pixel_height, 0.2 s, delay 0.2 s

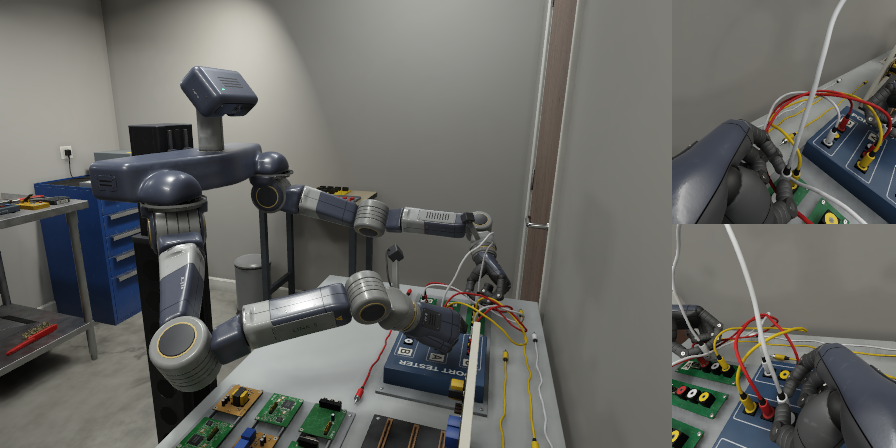R 207 431 790, 21 68 71, 96 0 -29, 0, tips 17 37 106, 18 59 108, 7 44 68, -10 40 61, -20 38 55. L 325 439 935, -57 68 -46, -63 0 78, 0, tips 17 -37 106, 19 -58 108, 6 -44 65, -9 -41 58, -20 -38 54. Base. Camera 508, 0 26 97, 100 0 0

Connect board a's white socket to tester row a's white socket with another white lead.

R439332072500500500500t504525481i506475481m500500501r500500500l501500500 L476305061500499500501t505475481i506526479m500500501r500500500l500500500 B500500500
